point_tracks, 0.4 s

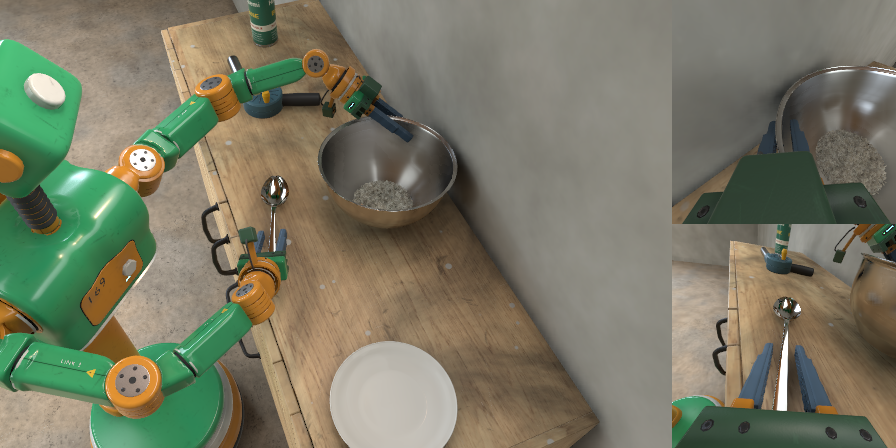R -123 24 1064, 2 -43 90, 99 -9 -7, 31. L 146 -187 1124, 81 55 21, -30 69 -66, 17. Camera 878, 0 -60 -80
0: (262.3, 266.8, 0.956)
1: (257.9, 236.4, 1.066)
2: (284.3, 234.1, 1.063)
10: (359.5, 95.4, 1.100)
11: (404.7, 136.2, 1.112)
12: (408.7, 125.5, 1.137)

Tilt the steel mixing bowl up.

0: (262.5, 266.4, 0.955)
1: (261.9, 235.8, 1.064)
2: (280.6, 234.2, 1.062)
10: (359.7, 95.7, 1.100)
11: (405.9, 134.0, 1.118)
12: (408.0, 128.2, 1.131)
